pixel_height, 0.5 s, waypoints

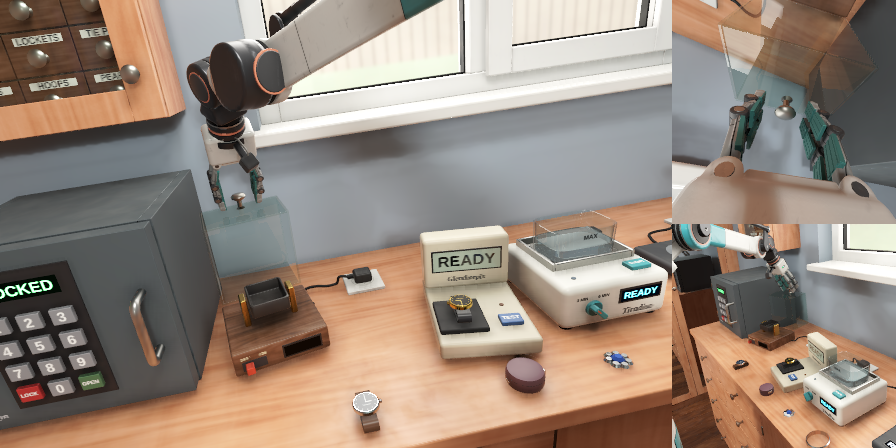R -229 225 808, -17 87 47, -94 0 -34, 60. Camera 480, -5 37 93, 99 13 0

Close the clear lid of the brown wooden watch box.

R237191256500500500462
